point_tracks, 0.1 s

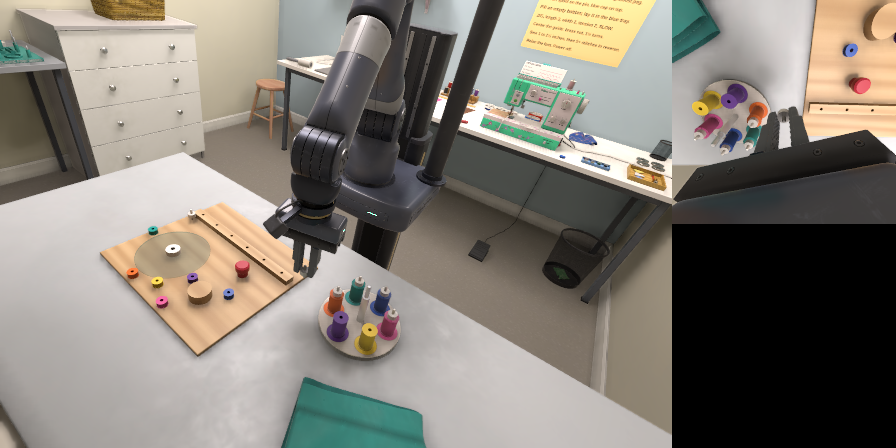R -56 78 625, -14 80 59, -93 -31 20, 17. Base. Camera 546, 14 -80 -58
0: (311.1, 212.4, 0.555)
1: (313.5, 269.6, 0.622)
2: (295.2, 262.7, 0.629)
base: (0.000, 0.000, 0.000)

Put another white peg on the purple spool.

0: (334.9, 227.6, 0.534)
1: (333.9, 284.0, 0.602)
2: (317.1, 279.4, 0.606)
